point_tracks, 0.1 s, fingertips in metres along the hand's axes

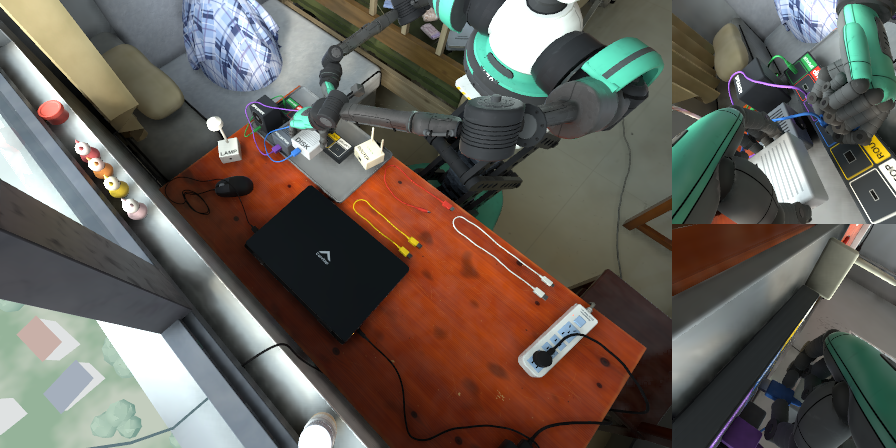R -68 -290 1032, -69 73 2, 72 68 -13, 5, tips 19 32 107, 18 59 108, 6 45 63, -10 43 55, -22 42 51. L -64 -247 962, 2 43 90, 70 63 -32, 69, tips 15 -10 124, 21 -93 125, 4 -94 125, -12 -94 121, -28 -89 109. Base. Camera 878, -3 -41 -91
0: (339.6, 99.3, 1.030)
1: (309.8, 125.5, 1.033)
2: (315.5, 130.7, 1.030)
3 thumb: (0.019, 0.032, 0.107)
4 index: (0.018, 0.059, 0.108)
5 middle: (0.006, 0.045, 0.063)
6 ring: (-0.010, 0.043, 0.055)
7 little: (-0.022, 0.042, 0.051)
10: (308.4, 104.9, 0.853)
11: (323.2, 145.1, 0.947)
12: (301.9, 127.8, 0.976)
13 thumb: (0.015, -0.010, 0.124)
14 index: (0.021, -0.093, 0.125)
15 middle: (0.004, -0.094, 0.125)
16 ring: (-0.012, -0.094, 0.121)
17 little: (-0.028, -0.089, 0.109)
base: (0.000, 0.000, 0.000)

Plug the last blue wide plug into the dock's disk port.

0: (339.4, 99.3, 1.033)
1: (310.6, 126.3, 1.035)
2: (315.3, 130.5, 1.033)
3 thumb: (0.019, 0.039, 0.103)
4 index: (0.019, 0.052, 0.104)
7 little: (-0.021, 0.042, 0.051)
10: (308.4, 104.7, 0.853)
11: (321.3, 143.4, 0.949)
12: (303.6, 129.1, 0.973)
13 thumb: (0.019, -0.069, 0.101)
14 index: (0.020, -0.057, 0.121)
15 middle: (0.004, -0.074, 0.123)
16 ring: (-0.012, -0.085, 0.122)
